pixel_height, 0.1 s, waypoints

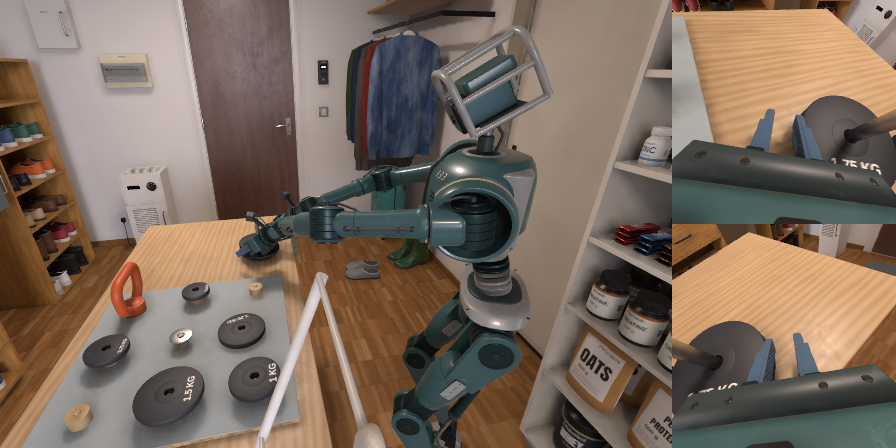R -250 573 1191, -74 58 33, 41 0 91, 27. L -320 570 1018, -75 59 29, 37 2 93, 27. Base. Camera 632, 0 42 91, 100 1 0

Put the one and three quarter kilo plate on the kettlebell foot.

R270234047496494502503 L247251049505504499503 B500500500
